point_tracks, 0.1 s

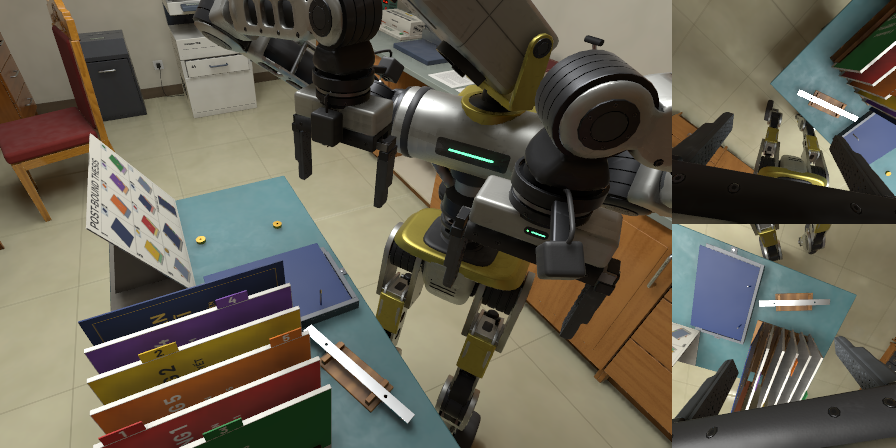R 7 -57 542, -1 77 64, 84 35 -41, 110. L 178 77 414, -1 77 64, -84 -35 41, 110. Base. Camera 755, 1 -77 -64
0: (342.0, 95.5, 0.466)
1: (301.9, 167.3, 0.569)
2: (382.9, 196.8, 0.515)
10: (546.6, 204.4, 0.337)
11: (446.6, 271.6, 0.440)
12: (574.7, 325.4, 0.387)
base: (0.000, 0.000, 0.000)

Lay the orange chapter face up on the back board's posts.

0: (328.7, 104.3, 0.470)
1: (299.4, 182.5, 0.558)
2: (353.1, 204.0, 0.517)
